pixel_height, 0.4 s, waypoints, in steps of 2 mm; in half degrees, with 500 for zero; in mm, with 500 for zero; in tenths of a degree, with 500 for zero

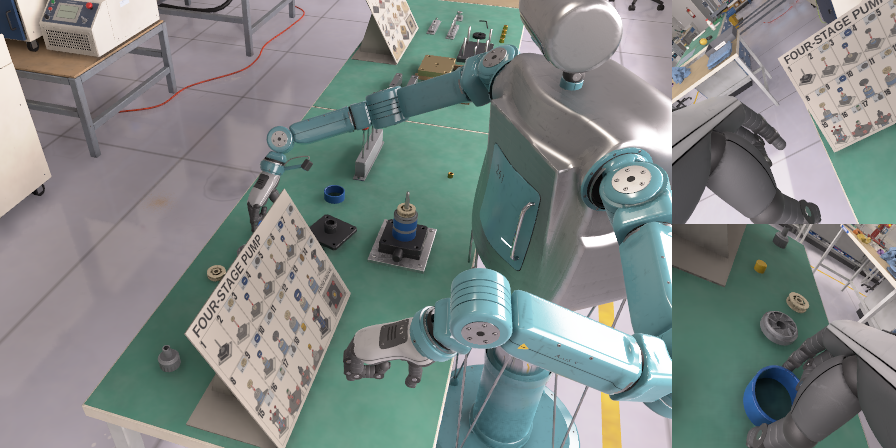R -170 964 1227, 13 98 -12, -67 0 -74, 45, tips 15 6 125, 15 88 126, 6 43 74. L 65 675 525, 2 99 14, 99 0 -13, 44, tips 15 -6 124, 15 -87 125, 6 -44 74. Base. Camera 1783, 0 62 79, 100 0 0

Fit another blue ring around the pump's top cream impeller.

R267225409500500500494t500506500i500498500m500500500 L380375554500500500499t500500500i500500500m500500500
